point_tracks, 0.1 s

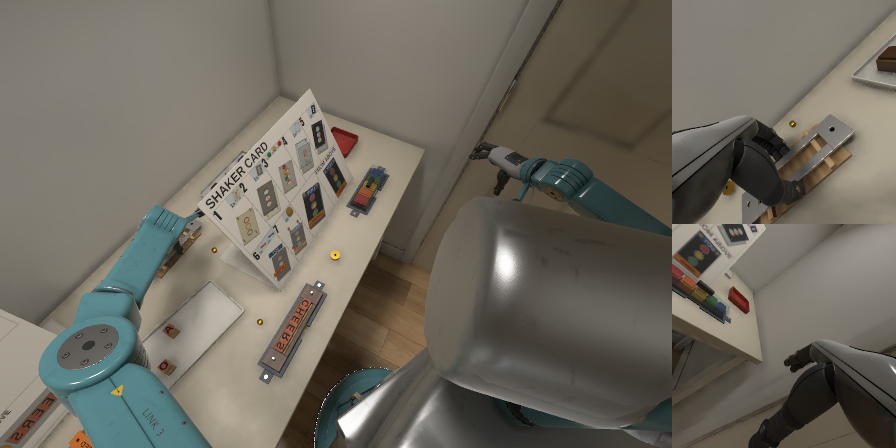R 406 -137 821, 1 18 98, -45 -88 17, 96, tips 15 -12 123, 21 106 124, 4 106 125. L -431 57 784, -5 54 84, 89 41 -22, 40, tips 15 -19 124, 21 -73 125, 4 -74 125. Base. Camera 1528, 4 -54 -84
0: (509.4, 154.4, 0.703)
1: (496.3, 190.7, 0.811)
2: (473.6, 154.3, 0.830)
3: (0.015, -0.012, 0.123)
4: (0.021, 0.106, 0.124)
5: (0.004, 0.106, 0.125)
10: (146.4, 219.4, 0.683)
11: (177.4, 250.0, 0.777)
12: (159.7, 240.1, 0.790)
13: (0.015, -0.019, 0.124)
14: (0.021, -0.073, 0.125)
15: (0.004, -0.074, 0.125)
base: (0.000, 0.000, 0.000)

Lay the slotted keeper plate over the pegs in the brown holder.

0: (509.4, 154.4, 0.702)
1: (496.3, 190.7, 0.811)
2: (473.6, 154.3, 0.830)
10: (145.5, 218.5, 0.680)
11: (174.4, 248.0, 0.776)
12: (161.3, 240.7, 0.785)
13: (0.016, -0.036, 0.120)
14: (0.021, -0.061, 0.123)
15: (0.004, -0.067, 0.124)
